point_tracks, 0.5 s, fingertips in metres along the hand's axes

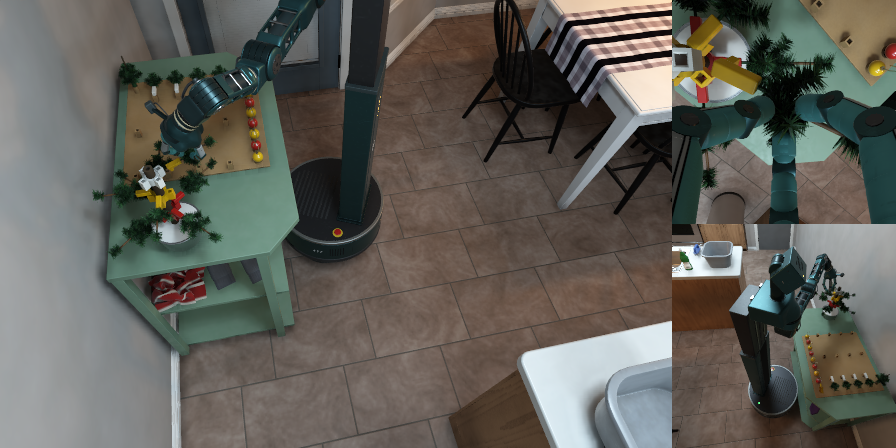R -389 -193 1164, -21 25 95, 88 -37 30, 19, tips 0 -17 152, 16 9 152, -16 9 153. Base. Camera 2048, 2 -53 -85
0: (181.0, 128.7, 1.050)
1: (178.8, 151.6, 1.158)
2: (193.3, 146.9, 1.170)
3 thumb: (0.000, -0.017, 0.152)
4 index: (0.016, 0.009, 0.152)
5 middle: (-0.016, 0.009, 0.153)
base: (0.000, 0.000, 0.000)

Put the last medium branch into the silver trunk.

0: (182.4, 138.1, 1.071)
1: (181.6, 169.0, 1.168)
2: (191.1, 169.5, 1.173)
3 thumb: (0.000, -0.006, 0.146)
4 index: (-0.003, 0.002, 0.142)
5 middle: (0.003, 0.002, 0.143)
